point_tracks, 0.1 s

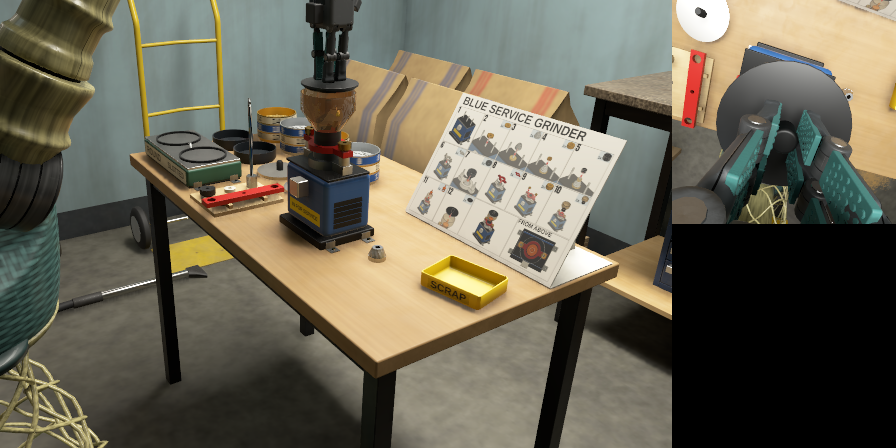R -12 -302 1308, -3 91 41, 57 35 -74, 18. Base. Camera 611, 2 -91 -41
0: (330.4, 6.7, 1.258)
1: (323.7, 68.5, 1.321)
2: (334.3, 71.9, 1.294)
base: (0.000, 0.000, 0.000)

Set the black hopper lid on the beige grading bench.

0: (340.9, -10.4, 1.239)
1: (334.3, 53.3, 1.300)
2: (344.0, 56.1, 1.276)
